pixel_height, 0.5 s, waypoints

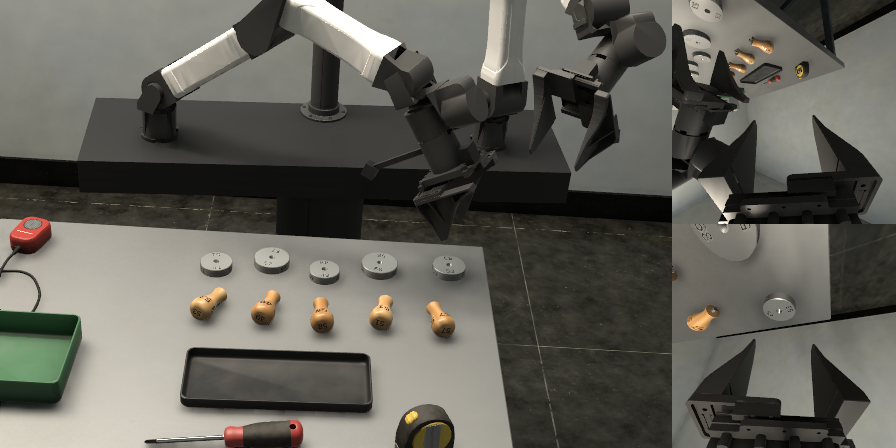R 233 950 1494, 49 83 -26, 45 2 89, 75. L 370 796 1451, -57 45 -68, 75 -5 -66, 75. Camera 1035, 3 54 84, 100 -5 0

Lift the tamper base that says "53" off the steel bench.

R442257024504501504500 L556154239500500500500
